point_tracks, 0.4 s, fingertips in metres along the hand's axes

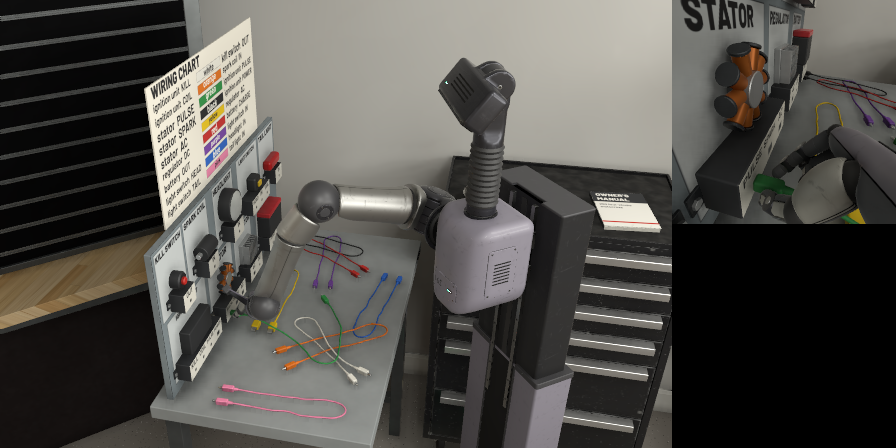R -250 223 1780, -64 51 57, 37 -45 81, 7, tips 12 26 103, 13 54 105, 6 38 52, -9 37 47. Base. Camera 1122, -1 -87 -49
0: (264.4, 289.1, 1.712)
1: (234.2, 313.5, 1.769)
2: (239.3, 307.6, 1.791)
3 thumb: (0.012, 0.026, 0.103)
4 index: (0.013, 0.054, 0.105)
5 middle: (0.006, 0.038, 0.052)
6 ring: (-0.009, 0.037, 0.047)
base: (0.000, 0.000, 0.000)

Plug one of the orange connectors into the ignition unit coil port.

0: (282.1, 286.4, 1.695)
1: (248.3, 317.2, 1.727)
2: (251.4, 308.3, 1.760)
3 thumb: (0.013, 0.019, 0.104)
4 index: (0.013, 0.060, 0.105)
5 middle: (0.006, 0.036, 0.061)
6 ring: (-0.009, 0.034, 0.054)
